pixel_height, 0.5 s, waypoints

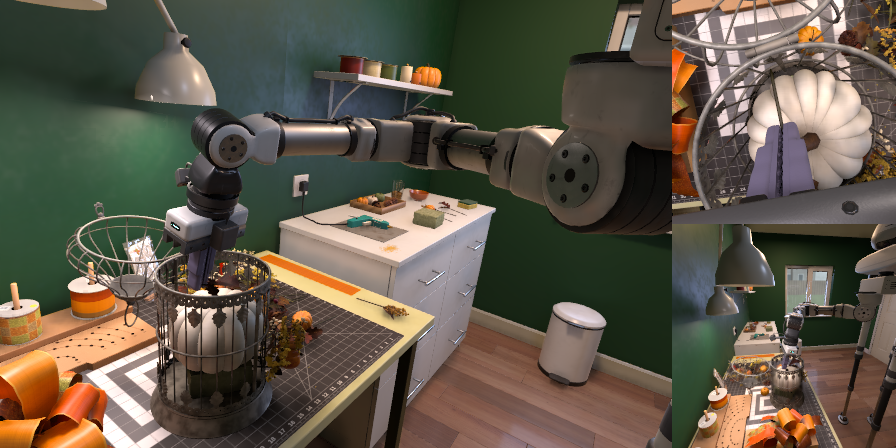R -183 285 575, -18 98 12, 53 -1 85, 2. Camera 497, 3 29 96, 100 -10 0

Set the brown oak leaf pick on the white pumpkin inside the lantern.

R192290189511500517498
